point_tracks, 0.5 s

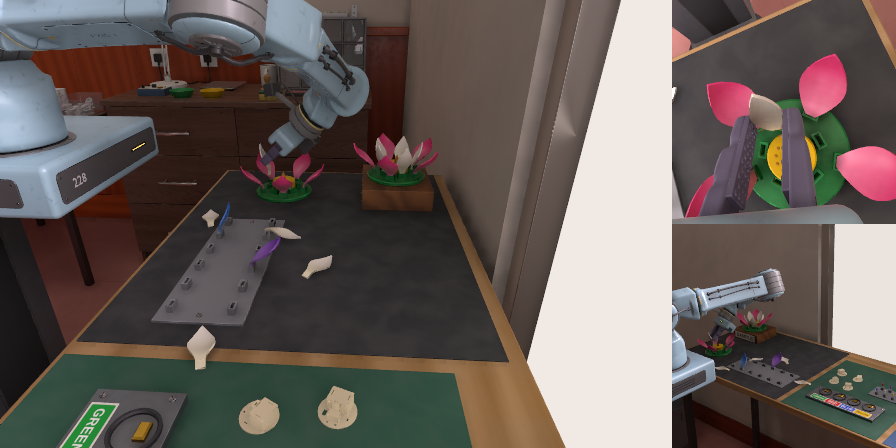R -126 -137 844, -70 53 48, 26 -44 86, 21. Camera 324, 0 -90 -44
0: (311.9, 114.6, 0.787)
1: (267.2, 157.1, 0.827)
2: (275.3, 151.1, 0.862)

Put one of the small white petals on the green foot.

0: (311.9, 116.3, 0.791)
1: (267.9, 157.3, 0.835)
2: (273.9, 152.6, 0.861)
